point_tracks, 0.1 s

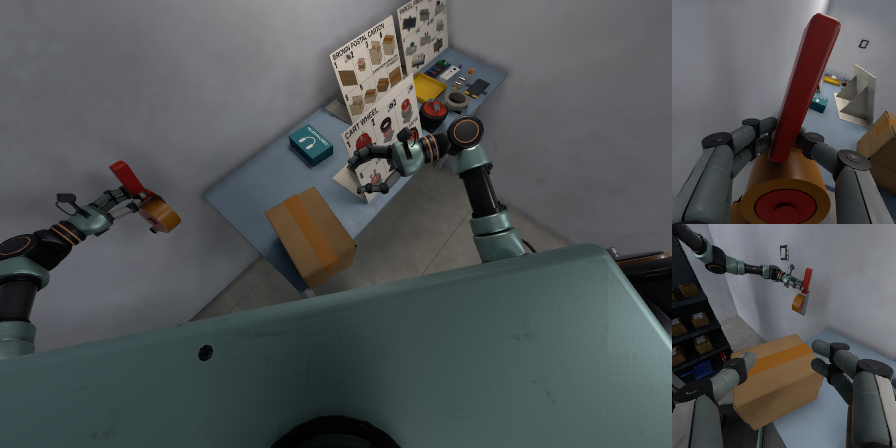R 56 -117 562, -92 31 23, -19 -88 43, 61, tips 0 -40 146, 12 38 146, -12 38 147. L -554 -83 649, 44 -64 63, 90 31 -31, 17, tips 0 17 145, 12 -14 145, -12 -19 146. Base. Camera 814, 0 -43 -90
0: (408.0, 155.5, 0.535)
1: (362.3, 187.9, 0.545)
2: (354.6, 161.3, 0.579)
3: (0.000, -0.040, 0.146)
4: (0.012, 0.038, 0.146)
5: (-0.012, 0.038, 0.147)
10: (87.7, 220.6, 0.574)
11: (139.8, 195.0, 0.643)
12: (131.3, 191.4, 0.655)
13: (0.000, 0.017, 0.145)
14: (0.012, -0.014, 0.145)
15: (-0.012, -0.019, 0.146)
base: (0.000, 0.000, 0.000)

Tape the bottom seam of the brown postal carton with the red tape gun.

0: (407.5, 155.7, 0.534)
1: (361.8, 188.0, 0.544)
2: (354.1, 161.4, 0.579)
3: (0.000, -0.039, 0.146)
4: (0.012, 0.038, 0.147)
10: (86.9, 220.8, 0.573)
11: (137.4, 194.4, 0.645)
12: (132.4, 192.3, 0.652)
13: (0.000, -0.003, 0.136)
14: (0.012, -0.004, 0.142)
15: (-0.012, 0.004, 0.135)
base: (0.000, -0.006, -0.002)
